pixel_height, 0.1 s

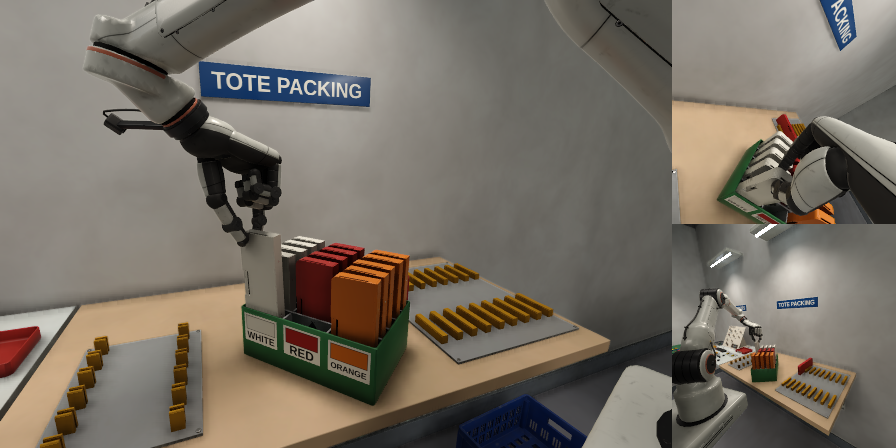R -148 155 557, 19 98 -2, 52 -8 85, 4, tips 21 49 176, 23 85 177, 9 64 89, -14 61 80, -32 59 72. Base. Camera 395, 0 24 97, 100 -2 0

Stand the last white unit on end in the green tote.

R249242218500500500496t503524491i504477491m500500500r500500500l501500501 B500500500
